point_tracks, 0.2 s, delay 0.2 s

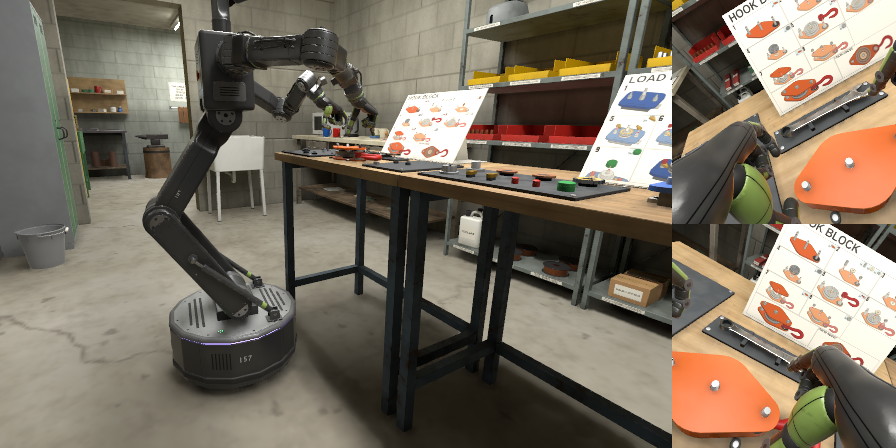R 95 -344 1383, -11 89 44, 85 -14 50, 70, tips 16 -11 123, 15 104 124, 6 44 74, -10 41 66, -21 39 60. L 3 -390 1522, 11 99 10, -86 15 -49, 34, tips 15 -13 109, 15 -81 111, 6 -43 74, -10 -40 66, -21 -39 60. Base. Camera 996, 1 -96 -26
0: (365.0, 98.5, 1.330)
1: (350.4, 131.9, 1.360)
2: (369.9, 131.5, 1.405)
3: (0.016, -0.011, 0.123)
4: (0.015, 0.104, 0.124)
5: (0.006, 0.044, 0.074)
6: (-0.010, 0.041, 0.066)
7: (-0.021, 0.039, 0.060)
10: (332.4, 99.3, 1.510)
11: (330.0, 129.0, 1.509)
12: (341.1, 128.8, 1.535)
13: (0.015, -0.013, 0.109)
14: (0.015, -0.081, 0.111)
15: (0.006, -0.043, 0.074)
16: (-0.010, -0.040, 0.066)
17: (-0.021, -0.039, 0.060)
base: (0.000, 0.000, 0.000)

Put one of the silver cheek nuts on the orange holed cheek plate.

0: (366.2, 98.0, 1.316)
1: (353.8, 131.8, 1.349)
2: (369.1, 131.5, 1.386)
3: (0.016, 0.004, 0.124)
4: (0.015, 0.091, 0.126)
5: (0.006, 0.043, 0.074)
10: (331.9, 99.2, 1.526)
11: (329.2, 128.6, 1.525)
12: (340.5, 128.4, 1.550)
13: (0.015, -0.014, 0.109)
14: (0.016, -0.081, 0.111)
